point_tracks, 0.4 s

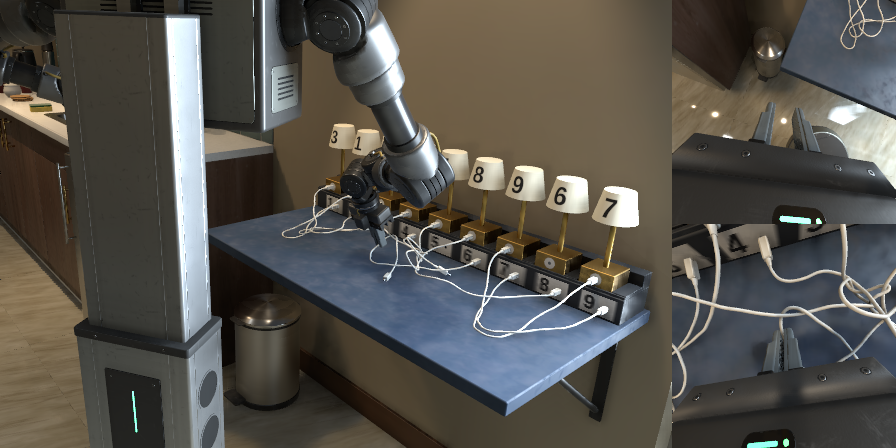R 117 46 1585, 31 76 57, 65 27 -71, 3. L -474 -129 1546, 34 64 69, 77 23 -60, 25. Base. Camera 604, 3 -94 -33
0: (366.9, 205.0, 1.516)
1: (376.5, 239.1, 1.593)
2: (382.6, 241.7, 1.577)
10: (123.7, 138.6, 1.463)
11: (155.9, 174.7, 1.533)
12: (145.7, 171.4, 1.559)
base: (0.000, 0.000, 0.000)

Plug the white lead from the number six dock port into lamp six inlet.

0: (363.3, 202.4, 1.467)
1: (368.0, 237.7, 1.547)
2: (374.7, 239.5, 1.537)
10: (123.7, 138.6, 1.463)
11: (155.9, 174.6, 1.532)
12: (145.7, 171.4, 1.559)
